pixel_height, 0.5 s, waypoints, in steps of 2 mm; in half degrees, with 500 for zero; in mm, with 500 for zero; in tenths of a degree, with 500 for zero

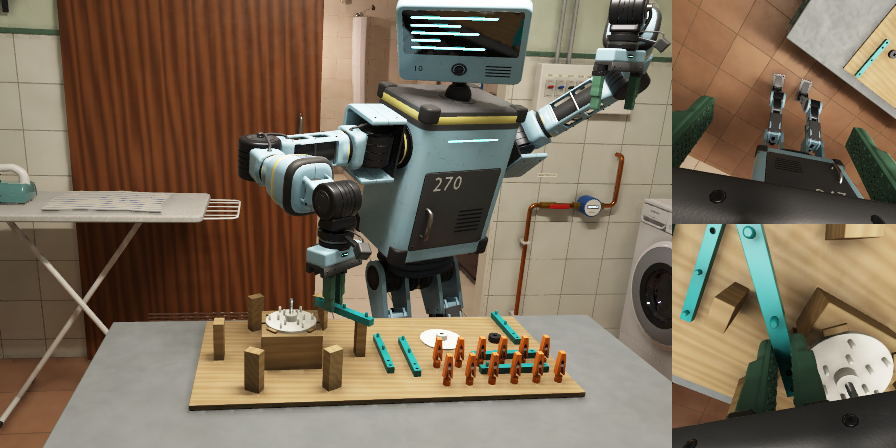R 13 456 1042, 0 100 0, -66 0 -75, 13. L 639 72 1355, 0 100 0, -88 0 -48, 110. Base. Camera 1445, 1 27 96, 100 -4 0

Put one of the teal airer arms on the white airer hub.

R309313493500523500487 L612103687 B500500500
